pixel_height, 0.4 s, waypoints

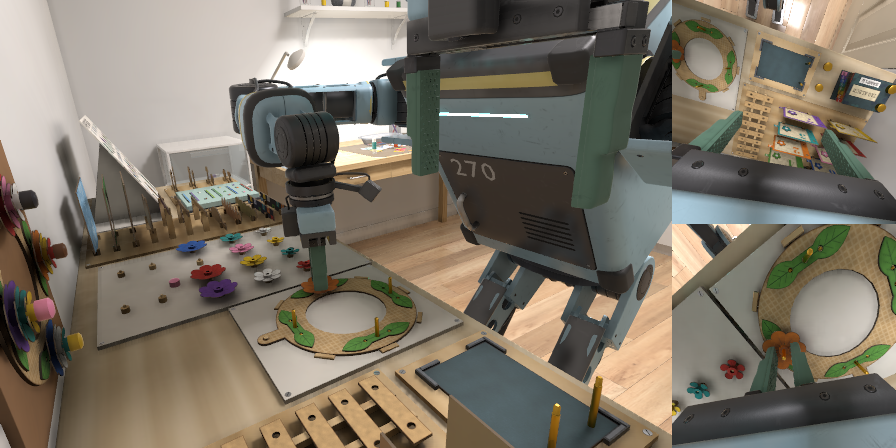R -44 277 553, 0 100 0, 16 0 -99, 20. L 98 58 258, 0 100 0, 55 0 -84, 110. Base. Camera 298, -2 33 94, 100 7 0

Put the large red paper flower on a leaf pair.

R313260049500500500500 L492167240 B500500500
